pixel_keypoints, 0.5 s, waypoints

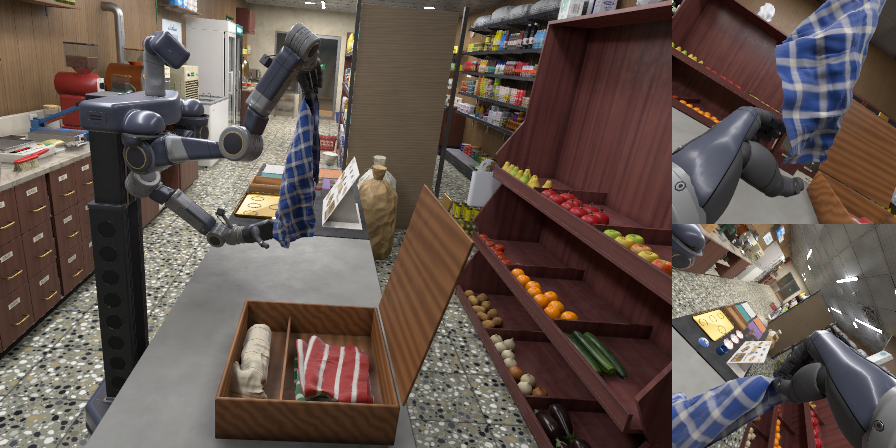R -85 -385 1359, 15 66 73, -19 -71 68, 0, tips 15 37 125, 21 49 125, 4 47 126, -12 47 122, -27 51 109. L -192 46 1502, 64 38 -67, -74 53 -41, 70, tips 14 -4 124, 21 -89 126, 4 -89 126, -12 -90 122, -28 -91 108. Base. Camera 745, 8 -94 -33

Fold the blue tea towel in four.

R462247500t502522492i499488495m500494497r500500500l500500500 L426503487434537486456513487t500500500i500500500m500500500r500500500l500500500 B500500500
